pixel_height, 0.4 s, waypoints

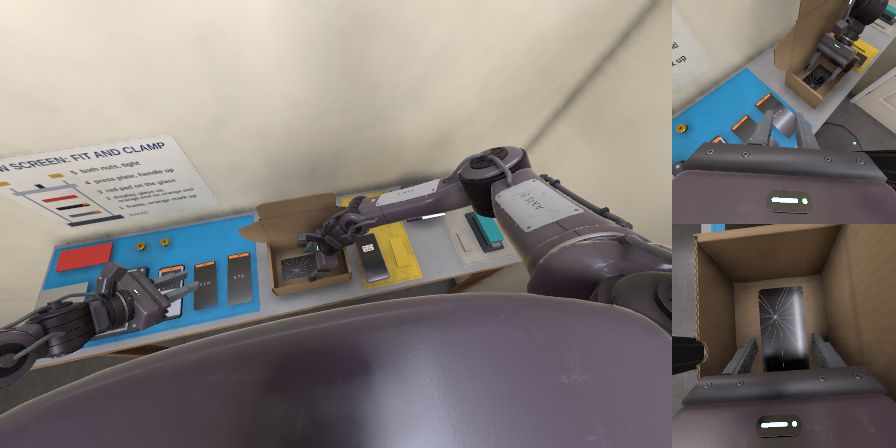R -80 778 284, -49 87 -10, -21 0 98, 78. L -336 586 170, 45 69 57, 79 0 -62, 30. Base. Head -11 61. Camera 794, 0 88 48, 100 0 0

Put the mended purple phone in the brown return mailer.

R309260031501507501505 L186280209500500500500 B500500500 E500500
